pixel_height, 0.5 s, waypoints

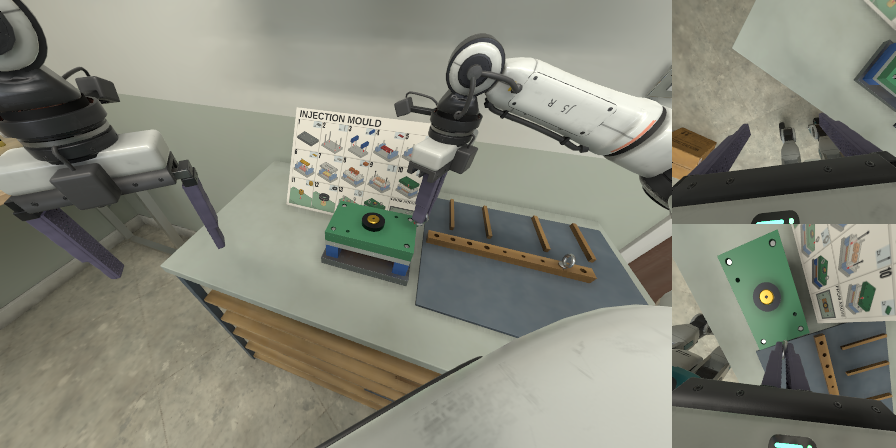R 180 317 350, 1 100 0, 73 -1 68, 7. L -250 266 209, 0 100 0, 92 0 40, 128. Base. Camera 489, 0 70 71, 100 0 0

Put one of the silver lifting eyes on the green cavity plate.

R369208182500460501493 L168251223500500500500 B500500500
